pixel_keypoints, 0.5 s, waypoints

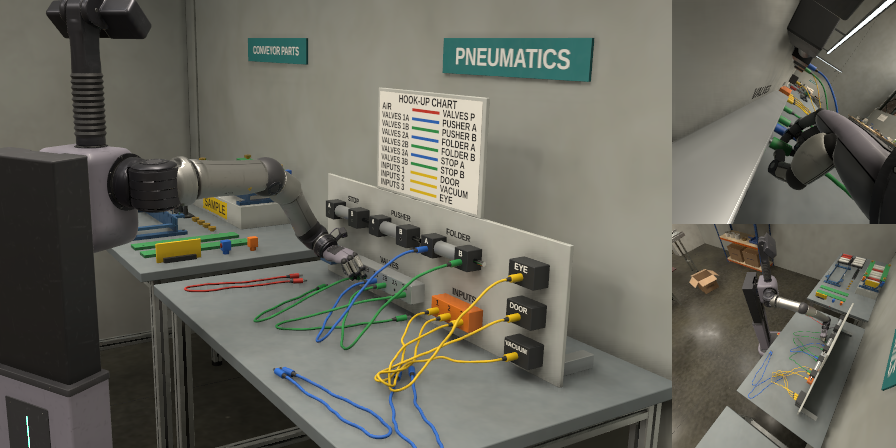R 64 142 1962, 51 86 3, 39 -20 -90, 2, tips 13 28 90, 16 47 91, 6 38 53, -9 37 46. Base. Camera 1488, 1 -97 -23

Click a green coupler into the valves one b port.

R504521506527581505529581508t505523484i505478483m500500500r500500500 B500500500
